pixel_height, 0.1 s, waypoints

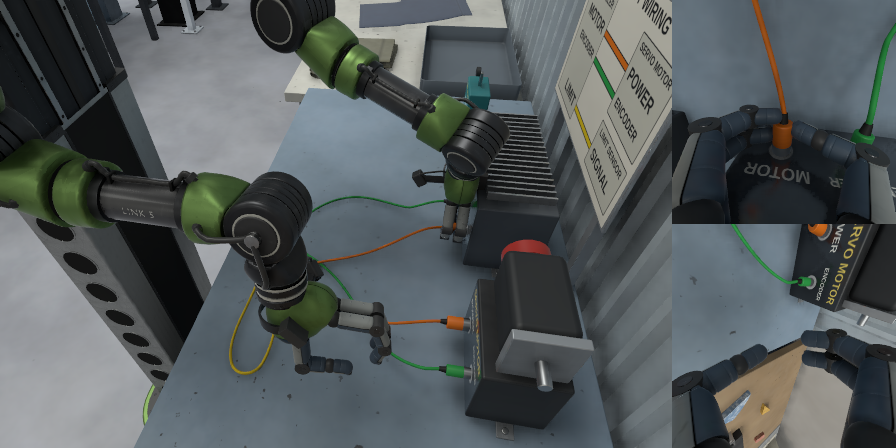R 19 508 254, 67 71 -22, 74 -66 11, 33, tips 0 -25 130, 12 25 131, -12 25 130. L 197 600 565, -4 99 -13, 22 13 97, 11, tips 0 15 127, 12 -10 130, -12 -16 131. Base. Camera 645, -3 71 70, 100 4 0

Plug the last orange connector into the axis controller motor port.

R364362137500500500501t500500500i500500500m500500500 L449230045500500500489t500490494i500509495m500512493 B500501500
